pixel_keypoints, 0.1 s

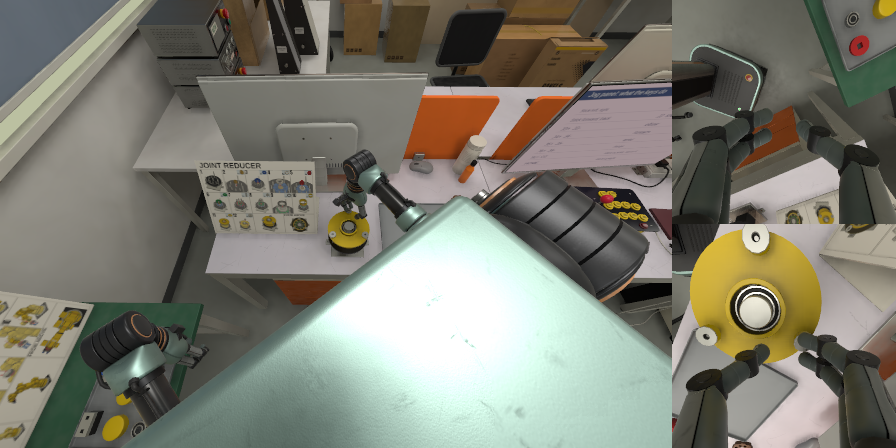R 60 -45 856, -2 48 88, -60 -71 37, 29, tips 0 -23 145, 12 22 146, -12 23 147. L -361 309 604, 0 50 87, -84 -47 27, 24, tips 0 21 145, 12 -19 147, -12 -20 146. Base. Camera 886, 0 -49 -87

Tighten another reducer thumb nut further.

R516445516519480517507470511t500500500i500500500m500500500 L327677500352676498362688501t500500500i500500500m500500500 B500500500
